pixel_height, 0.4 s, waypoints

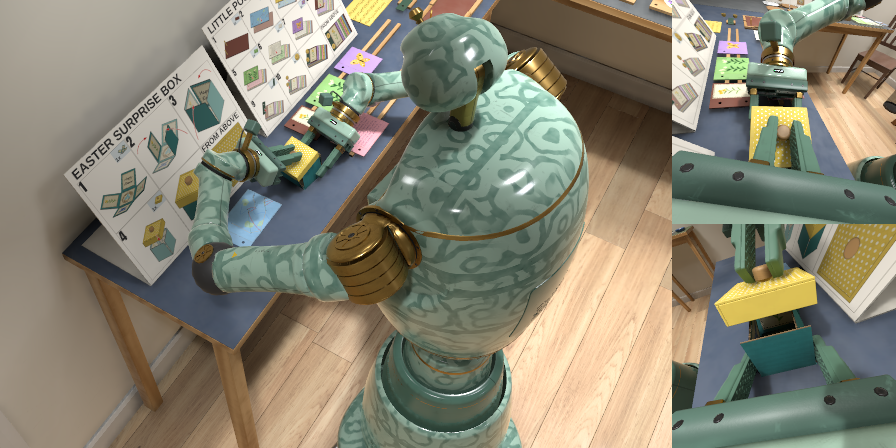R -61 1446 1228, -59 46 -66, -75 0 67, 66. L -94 1368 1190, 69 42 59, 63 5 -78, 16. Base. Camera 1464, 0 81 59, 100 0 0

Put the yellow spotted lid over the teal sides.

R308163018500500500499 L296148098495500503484 B500500500
